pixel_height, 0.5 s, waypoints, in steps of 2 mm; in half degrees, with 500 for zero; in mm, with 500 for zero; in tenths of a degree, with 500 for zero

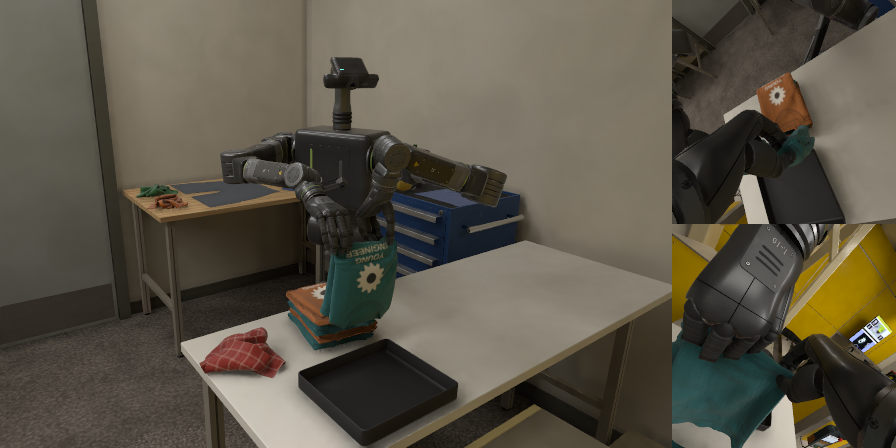R 20 394 1105, 20 91 -36, 46 -41 -79, 3, tips 15 43 122, 21 61 125, 4 61 125, -13 57 122, -27 58 110. L 129 394 1166, 29 91 -28, 65 -41 -64, 3, tips 20 -40 123, 21 -59 126, 4 -57 125, -13 -53 122, -27 -54 109. Base. Camera 1482, 0 29 96, 100 -2 0

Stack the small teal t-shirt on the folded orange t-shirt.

R339262526499500500497t503517492i500488495m500494498r500499499l500500500 L383253526498499498497t498479490i499516494m500505498r500501500l500500500
